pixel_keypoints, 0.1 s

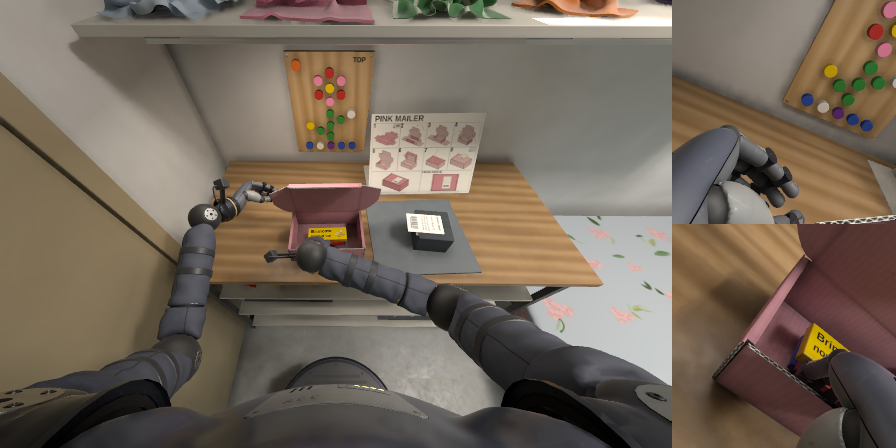R -74 121 726, -1 65 76, -3 -76 65, 51, tips 15 13 125, 21 80 125, 4 79 125, -13 81 122, -27 83 109. L -200 -95 725, 83 4 56, 35 75 -57, 9, tips 15 -35 124, 21 -60 125, 4 -60 125, -13 -60 122, -27 -62 109. Base. Head 0 53. Camera 1449, 0 -61 -80

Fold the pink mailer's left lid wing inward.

R473522504476572498477540507t500500500i500501501m500501501 L396461476439476468437462477t500501500i500500500m500500500r500500500l500500500 B500500500
